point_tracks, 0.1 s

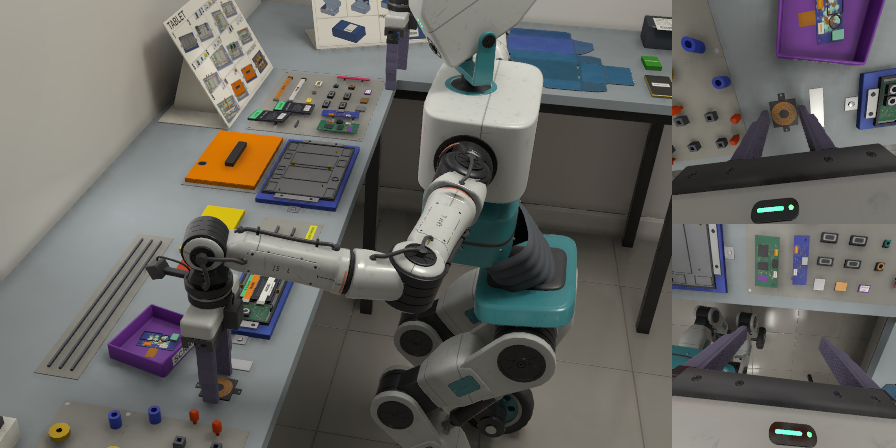R 150 -370 2002, -2 84 54, 26 -51 82, 128. L -185 245 1264, -2 84 54, 20 -52 83, 52. Base. Camera 1726, 2 -84 -54
0: (398.3, 26.2, 1.938)
1: (389.2, 84.7, 1.942)
2: (401.4, 62.9, 2.062)
10: (211.3, 320.1, 1.199)
11: (223.8, 364.5, 1.294)
12: (208.7, 396.2, 1.234)
base: (0.000, 0.000, 0.000)

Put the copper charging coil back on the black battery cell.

0: (398.4, 26.2, 1.938)
1: (389.2, 84.6, 1.942)
2: (401.4, 62.8, 2.063)
10: (212.2, 322.1, 1.202)
11: (224.6, 366.2, 1.296)
12: (209.5, 397.9, 1.236)
